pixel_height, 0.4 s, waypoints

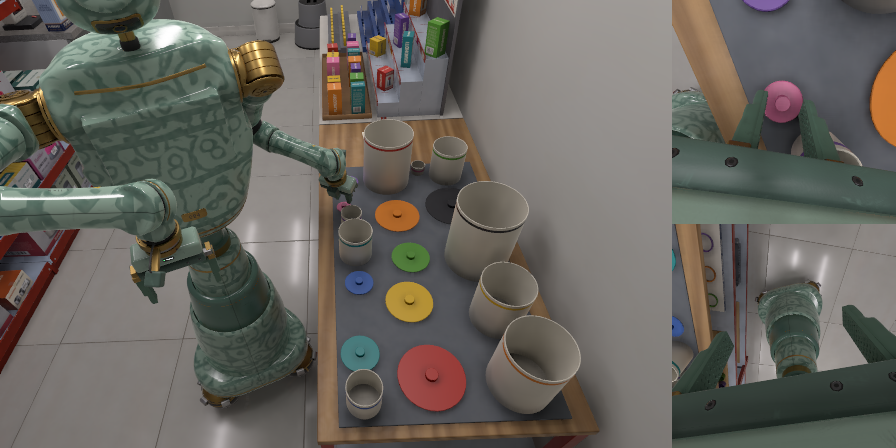R -311 635 453, 0 100 0, -92 0 -39, 110. L -10 927 1000, 16 94 30, 87 1 -48, 33. Base. Camera 982, -3 72 69, 100 4 0

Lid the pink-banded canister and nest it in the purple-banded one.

R185284347 L343202030500500500500 B500500500
